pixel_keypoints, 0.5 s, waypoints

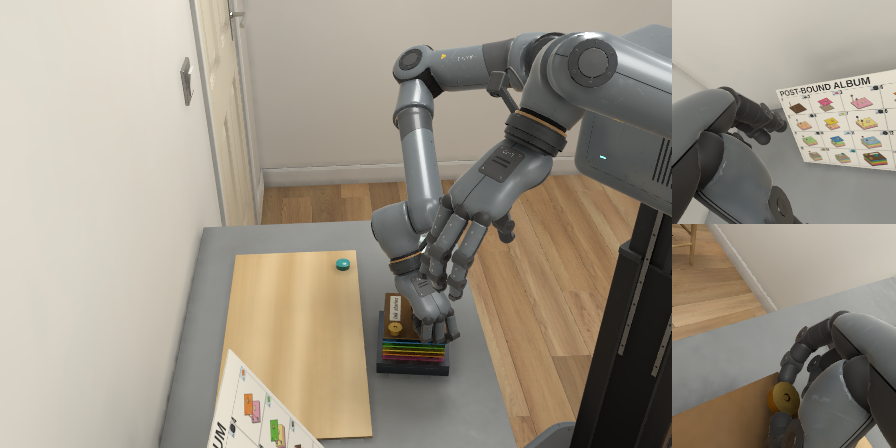R 177 206 1304, 4 82 58, 49 49 -73, 12, tips 17 25 108, 25 62 109, 6 44 74, -13 40 67. L 153 33 800, 3 82 58, 79 -37 49, 96, tips 17 13 122, 29 -106 123, 6 -107 125, -18 -107 121. Base. Camera 1858, -3 -82 -58

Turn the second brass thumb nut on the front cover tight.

R597590501593659499597671504t502515495i499488494m500500495r500500495 L643404500 B500500500
